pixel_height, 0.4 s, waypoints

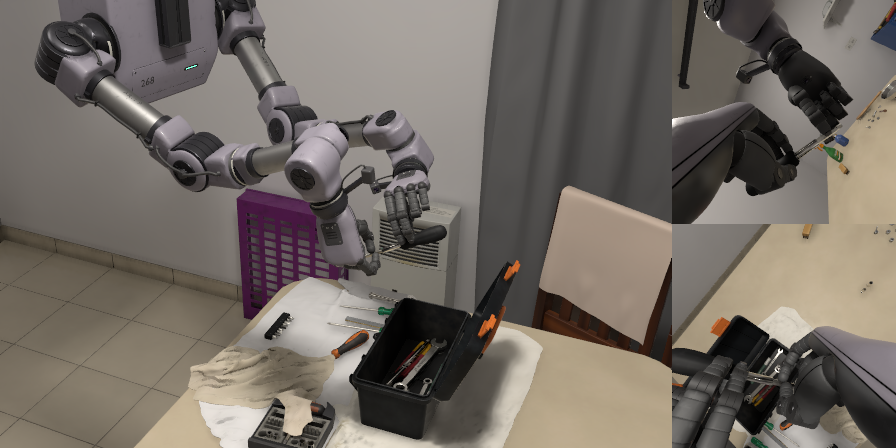R 70 786 1316, 51 62 60, -3 70 -71, 0, tips 13 39 108, 21 52 110, 5 45 63, -12 43 56, -28 40 51. L 126 752 1317, 16 66 -73, 36 65 67, 14, tips 15 -33 124, 22 -63 125, 5 -61 125, -12 -43 56, -28 -40 51. Base. Camera 1168, 0 48 88, 100 0 0

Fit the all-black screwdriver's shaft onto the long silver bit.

R372254382500500500501t499500500i500501500m500500500r500500501l500500501 L405238414500501500486t504471488i499513496m500513495r500501501l500501501 B500500500
